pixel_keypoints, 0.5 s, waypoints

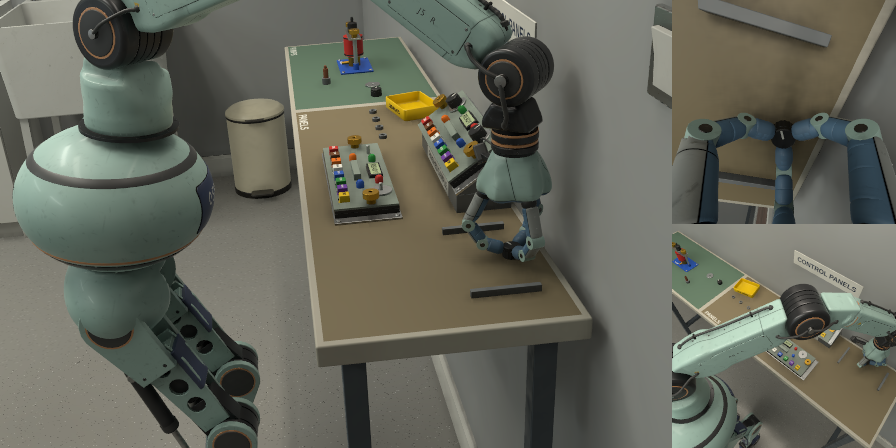R 239 39 1117, 7 90 43, 98 2 -21, 19, tips 0 -19 132, 15 8 132, -14 8 132. Base. Camera 542, -7 -90 -43

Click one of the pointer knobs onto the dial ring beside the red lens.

R676390491665514490683515492t500505497i492496495m507496495 B500500500
